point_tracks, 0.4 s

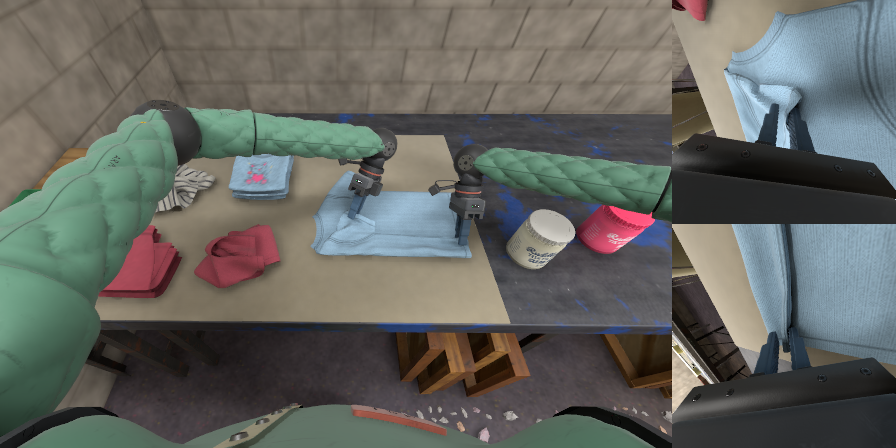R 343 42 807, -1 96 29, 2 -29 96, 16. L 52 -30 864, -32 88 36, 46 -18 87, 16. Base. Head 0 52. Camera 1517, 0 -61 -79
0: (466.1, 195.1, 0.771)
1: (462.4, 240.4, 0.789)
2: (457.4, 235.9, 0.824)
10: (367.7, 174.7, 0.821)
11: (355.3, 212.0, 0.879)
12: (350.3, 213.9, 0.848)
base: (0.000, 0.000, 0.000)
head: (-0.001, 0.899)

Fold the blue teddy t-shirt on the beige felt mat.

0: (467.8, 186.9, 0.761)
1: (464.0, 233.0, 0.779)
2: (458.8, 228.8, 0.813)
10: (371.3, 167.3, 0.809)
11: (358.5, 205.5, 0.868)
12: (353.5, 207.2, 0.836)
